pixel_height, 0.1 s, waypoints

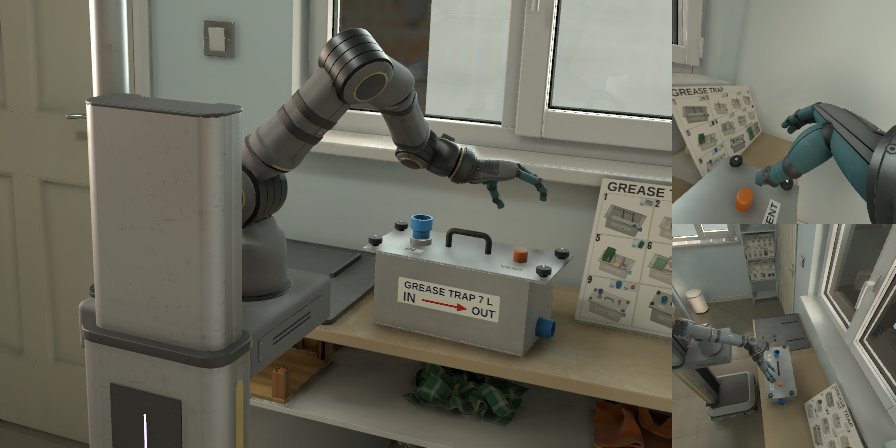R 344 411 1621, 57 75 34, 79 -39 -47, 70, tips 13 -2 104, 17 80 106, 4 81 105. Base. Camera 692, 1 28 96, 100 -3 0

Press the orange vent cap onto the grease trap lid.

R522168340480490487500t500500500i500500500m500500500
